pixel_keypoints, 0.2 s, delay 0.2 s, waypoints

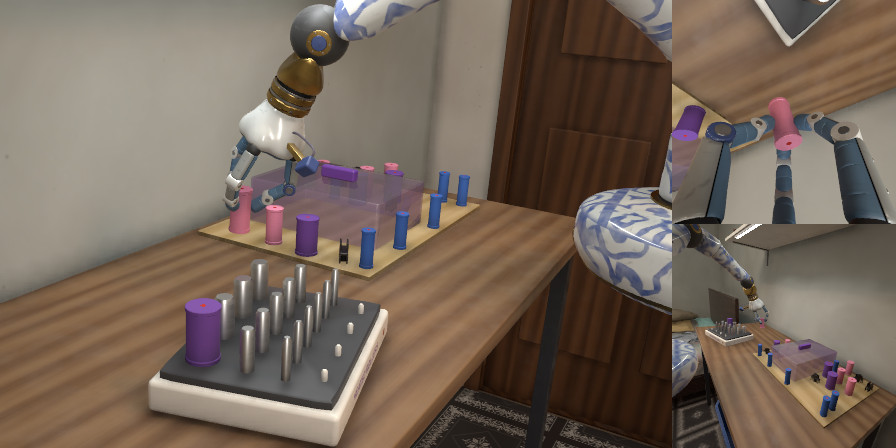R -129 -36 1045, -44 78 44, -90 -35 -26, 24, tips 0 -20 146, 19 10 146, -16 9 146. Base. Camera 445, 6 -95 -31

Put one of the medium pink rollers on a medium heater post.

R447354394420479400399467404t500509496i488494494m511495494 B500500501
